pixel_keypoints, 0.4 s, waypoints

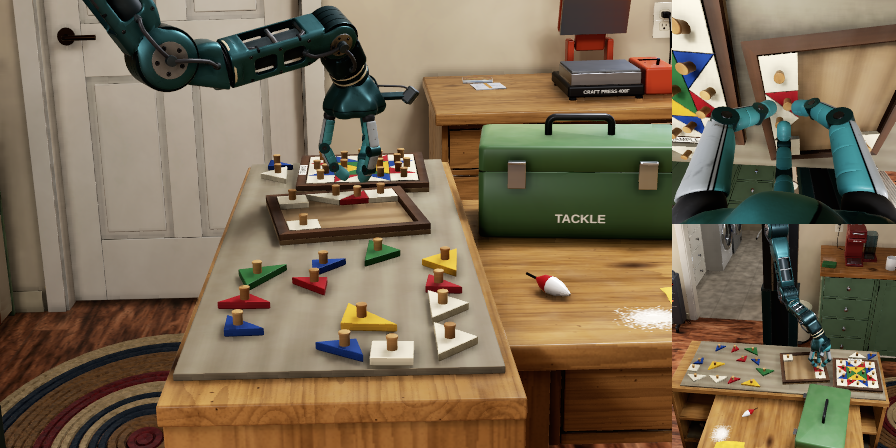R 33 -86 1815, 4 96 29, -45 28 -85, 22, tips 0 -19 152, 17 10 153, -17 10 153. Base. Camera 1407, -3 -96 -29

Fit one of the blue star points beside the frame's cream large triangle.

R479238551487340551476348548t500500500i500500500m499501500 B500500500
